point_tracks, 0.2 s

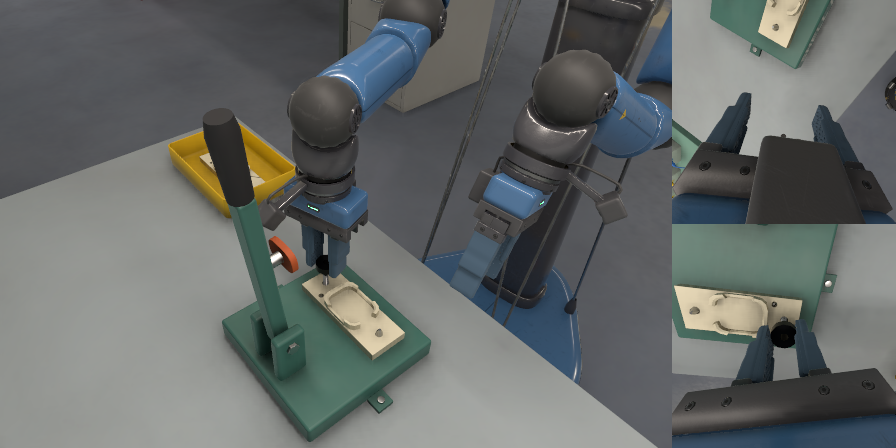R -13 49 705, -1 75 66, -83 -38 42, 27. L 166 58 609, -32 86 40, 55 -18 82, 72. Base. Camera 590, 1 -75 -66
0: (324.7, 188.9, 0.625)
1: (339.9, 266.7, 0.695)
2: (311.2, 252.5, 0.714)
10: (524.9, 181.2, 0.561)
11: (489.4, 263.5, 0.646)
12: (463.3, 283.6, 0.571)
base: (0.000, 0.000, 0.000)

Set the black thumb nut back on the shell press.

0: (323.7, 192.5, 0.628)
1: (335.8, 268.2, 0.699)
2: (313.3, 256.9, 0.715)
10: (524.7, 181.4, 0.561)
11: (489.4, 263.6, 0.647)
12: (463.1, 283.9, 0.571)
